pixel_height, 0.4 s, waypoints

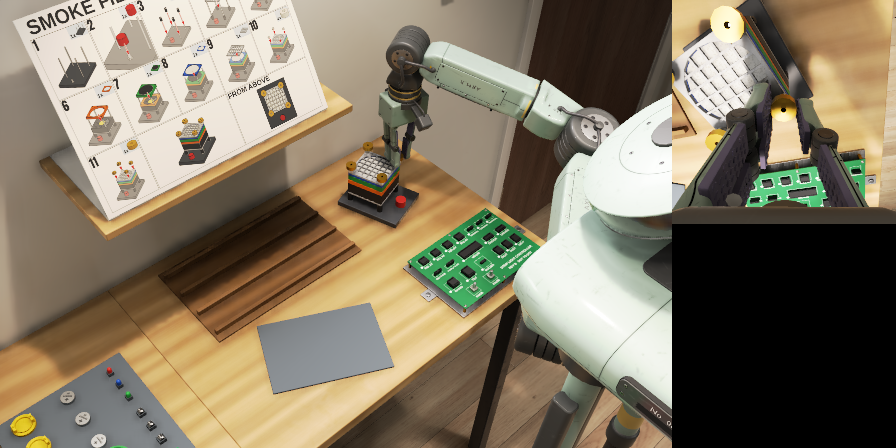R 137 1039 1225, 0 100 0, 88 0 48, 20. Base. Camera 1164, 0 71 70, 100 -1 0

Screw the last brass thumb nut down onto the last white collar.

R397152124500604500493 B500500500
